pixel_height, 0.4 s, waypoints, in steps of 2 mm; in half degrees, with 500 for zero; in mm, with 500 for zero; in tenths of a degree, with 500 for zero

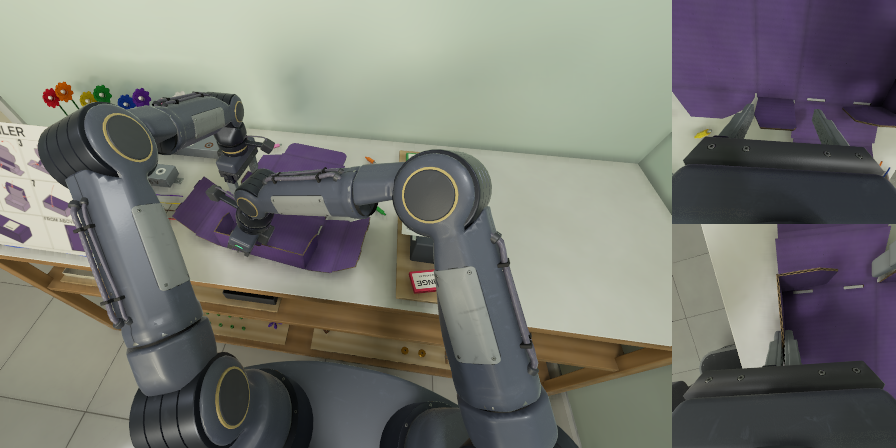R -211 602 387, -36 93 12, 29 -1 96, 3. L -239 594 576, 0 100 0, -30 0 -96, 85. Base. Camera 1403, 0 80 60, 100 0 0

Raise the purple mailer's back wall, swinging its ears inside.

R245245398499500500498 L243184409 B500500500
